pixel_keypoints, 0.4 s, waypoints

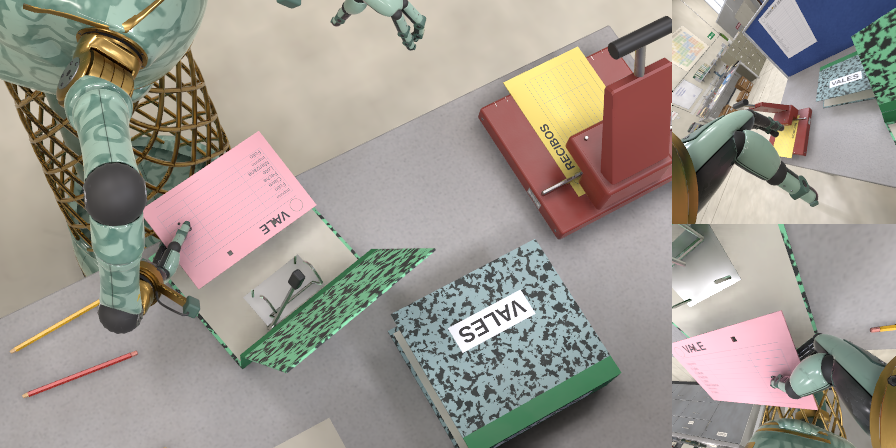R -216 9 1593, 42 -80 42, -27 33 91, 0, tips 12 33 104, 18 41 105, 2 42 104. L 49 -246 1421, -5 36 93, -96 -28 6, 81, tips 13 10 103, 18 -89 104, 3 -89 105. Camera 1565, 5 -36 -93

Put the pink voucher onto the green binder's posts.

R300621499341511499338518499t506534479i496474483m503491495 L546137500500194500575225500
